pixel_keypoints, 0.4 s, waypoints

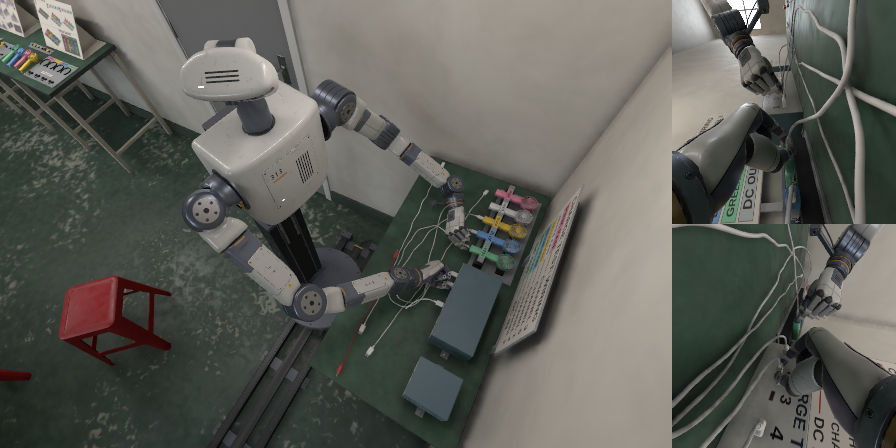R 383 202 1185, 80 55 24, 45 -81 38, 2, tips 15 35 124, 16 59 125, 6 45 62, -10 43 56, -22 41 51. L 471 77 1247, 62 78 7, 65 -56 52, 0, tips 17 -36 123, 16 -57 125, 7 -46 63, -10 -44 55, -22 -42 51. Base. Camera 1214, -11 -50 -86

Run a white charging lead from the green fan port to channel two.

R585559500610589502611584499t502533483i508462477m500500500r500500500l501499501 L610496492632531495631534499t500465481i508538477m500500500r500500500l500499500
